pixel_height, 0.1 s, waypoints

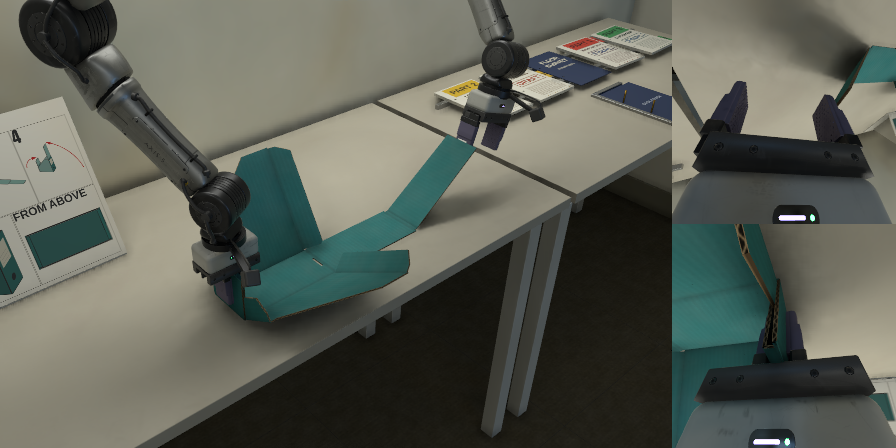R -173 747 914, 0 100 0, -76 0 -65, 9. L 295 677 1314, -24 95 -21, -72 -32 -62, 82. Base. Camera 781, 0 56 83, 100 0 0

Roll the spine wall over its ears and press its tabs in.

R229293027500500500491 L463128151496500504501 B500500500
